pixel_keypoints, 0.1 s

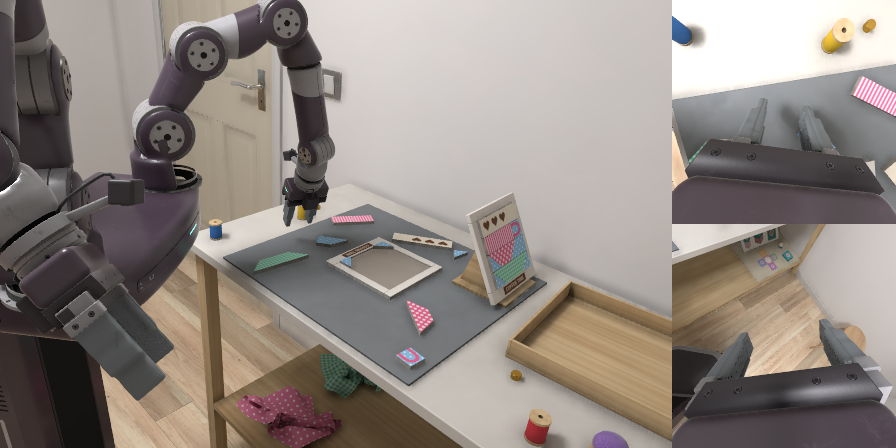R -171 127 489, 62 77 15, 23 1 -97, 94. L -93 -15 1306, -23 65 72, 90 -13 40, 46. Base. Camera 1432, 5 -90 -44

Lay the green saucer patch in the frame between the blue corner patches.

R224556500320681500306731500 L467439492478491488451492501 B500500500
